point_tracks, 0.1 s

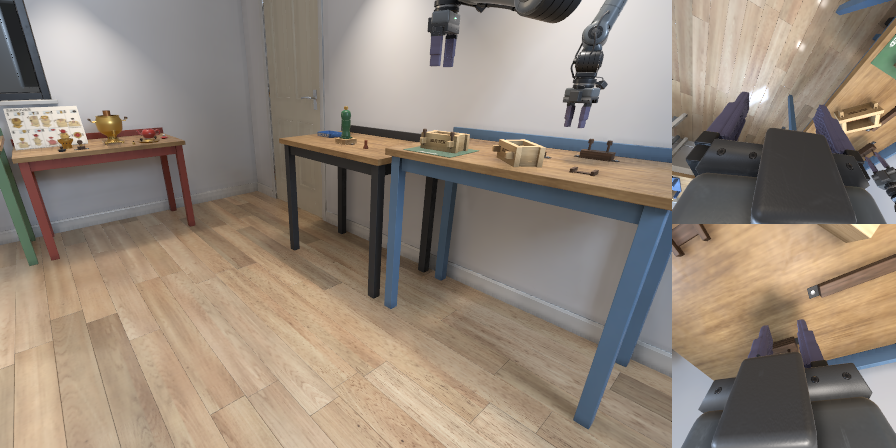R 868 -364 1296, 1 93 37, -49 -32 81, 38. L 303 -462 1017, 1 93 37, 58 -31 75, 94. Base. Camera 1148, -1 -93 -37
0: (581.8, 87.7, 1.251)
1: (582.0, 123.7, 1.272)
2: (565.6, 122.3, 1.319)
10: (445.7, 12.9, 0.972)
11: (447.9, 61.9, 1.060)
12: (433.7, 60.5, 0.974)
base: (0.000, 0.000, 0.000)

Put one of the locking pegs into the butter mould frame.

0: (597.5, 87.6, 1.254)
1: (596.0, 123.7, 1.272)
2: (581.8, 122.1, 1.324)
